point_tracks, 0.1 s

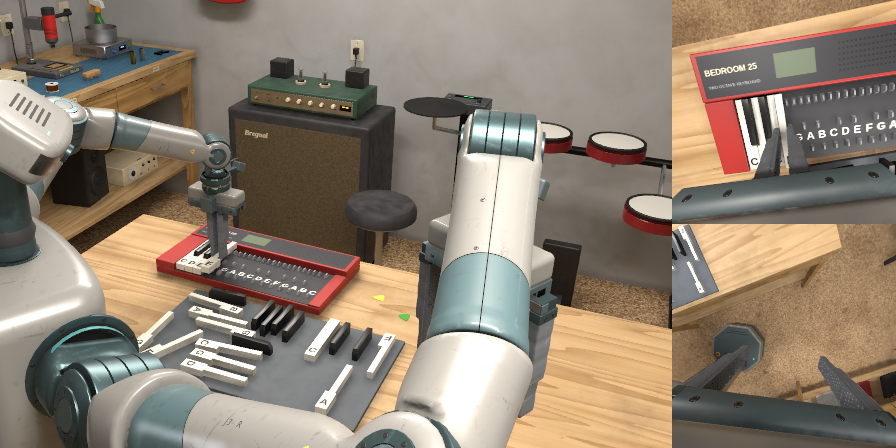R 151 161 827, -2 90 44, 63 35 -69, 128. L -282 67 1813, -2 90 44, 91 20 -37, 11. Base. Camera 1776, 2 -90 -44
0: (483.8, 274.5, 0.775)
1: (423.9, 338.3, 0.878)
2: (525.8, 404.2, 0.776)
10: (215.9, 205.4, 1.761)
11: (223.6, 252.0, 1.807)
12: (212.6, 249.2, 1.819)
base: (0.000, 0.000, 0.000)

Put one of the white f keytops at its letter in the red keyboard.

0: (483.7, 274.7, 0.775)
1: (423.9, 338.4, 0.878)
2: (525.8, 404.3, 0.776)
10: (215.9, 207.1, 1.762)
11: (221.7, 253.1, 1.811)
12: (214.6, 251.2, 1.818)
base: (0.000, 0.000, -0.001)
